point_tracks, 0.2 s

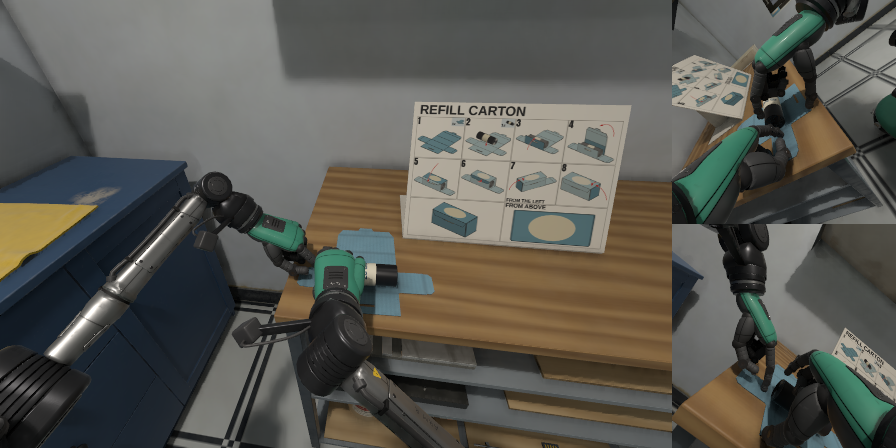R -9 102 506, 3 35 94, 1 -94 35, 53, tips 15 0 124, 15 92 125, 6 44 74, -10 40 66, -21 39 60. L -89 100 573, 8 78 61, -100 6 6, 0, tips 33 -78 94, 28 -113 120, 6 -41 64, -10 -38 59, -22 -37 55. Base. Camera 428, -2 -79 -61
0: (325.7, 266.4, 0.393)
1: (329.6, 300.8, 0.493)
2: (330.4, 259.8, 0.519)
3: (0.015, 0.000, 0.124)
4: (0.015, 0.092, 0.125)
5: (0.006, 0.044, 0.074)
6: (-0.010, 0.040, 0.066)
7: (-0.021, 0.039, 0.060)
10: (279.5, 226.1, 0.499)
11: (286.8, 272.0, 0.573)
12: (296.5, 271.5, 0.572)
13: (0.033, -0.078, 0.094)
14: (0.028, -0.113, 0.120)
15: (0.006, -0.041, 0.064)
16: (-0.010, -0.038, 0.059)
17: (-0.022, -0.037, 0.055)
base: (0.000, 0.000, 0.000)

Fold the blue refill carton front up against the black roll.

0: (326.9, 262.5, 0.402)
1: (330.6, 294.0, 0.504)
2: (331.2, 259.8, 0.525)
3: (0.015, 0.002, 0.124)
5: (0.006, 0.043, 0.074)
10: (281.7, 229.7, 0.504)
11: (287.3, 275.0, 0.578)
12: (296.9, 274.6, 0.577)
13: (0.033, -0.079, 0.094)
14: (0.029, -0.109, 0.122)
15: (0.006, -0.040, 0.064)
